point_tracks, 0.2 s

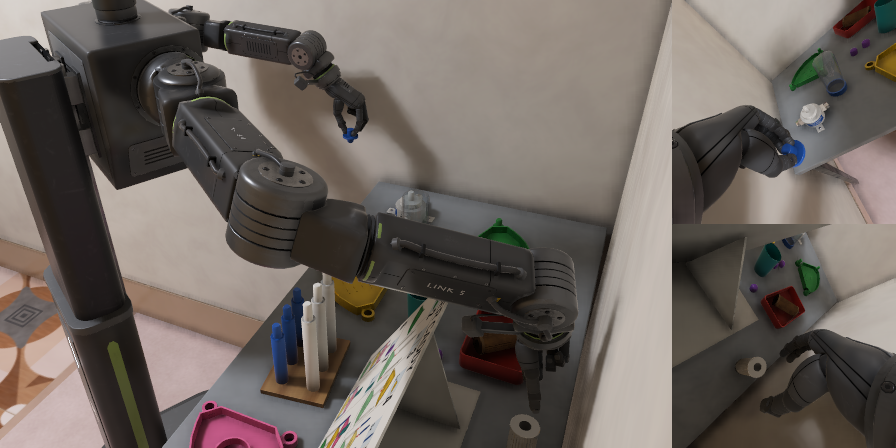R 253 209 812, 13 95 27, 25 -30 92, 61, tips 13 2 104, 20 76 105, 6 76 105, -8 34 55, -18 33 50. L 32 -215 1452, 3 83 56, -96 -13 24, 8, tips 13 -29 104, 20 -50 105, 4 -49 105, -9 -36 47, -18 -35 43. Base. Camera 810, -3 -83 -55
0: (528.6, 299.8, 0.780)
1: (534.1, 403.9, 0.775)
2: (531.7, 370.1, 0.850)
3: (0.013, 0.002, 0.104)
4: (0.020, 0.076, 0.105)
5: (0.006, 0.076, 0.105)
6: (-0.008, 0.034, 0.055)
7: (-0.018, 0.033, 0.050)
10: (348.1, 78.8, 1.385)
11: (343.3, 128.5, 1.456)
12: (355.0, 129.6, 1.449)
13: (0.013, -0.029, 0.104)
14: (0.020, -0.050, 0.105)
15: (0.004, -0.049, 0.105)
16: (-0.009, -0.036, 0.047)
17: (-0.018, -0.035, 0.043)
base: (0.000, 0.000, 0.000)

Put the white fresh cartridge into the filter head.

0: (526.9, 305.2, 0.798)
1: (532.2, 407.0, 0.793)
2: (530.1, 373.6, 0.868)
10: (348.1, 78.8, 1.386)
11: (345.0, 128.6, 1.455)
12: (353.5, 129.4, 1.450)
13: (0.015, -0.045, 0.097)
14: (0.017, -0.037, 0.099)
15: (0.005, -0.044, 0.103)
16: (-0.009, -0.035, 0.047)
